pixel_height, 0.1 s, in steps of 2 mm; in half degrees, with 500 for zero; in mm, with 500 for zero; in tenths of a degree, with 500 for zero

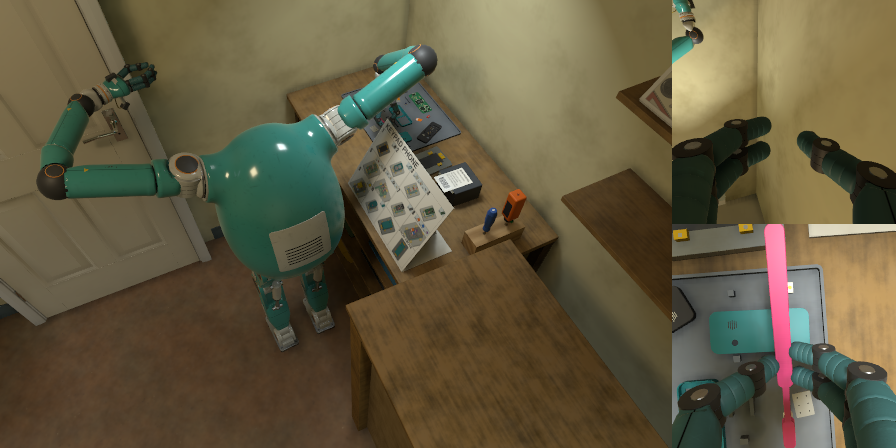R 156 1376 1445, 9 96 -28, -92 -3 -38, 7, tips 0 -12 145, 12 12 146, -12 12 146. L -622 994 1316, 68 1 73, -73 1 68, 21, tips 0 20 146, 12 -19 147, -12 -19 147. Base. Camera 2275, -2 82 58, 100 3 0

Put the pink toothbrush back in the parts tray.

R382119462500500500493t500523488i500477488m500481491 L148067641500502500491t500493498i500506498m500505499 B500500500
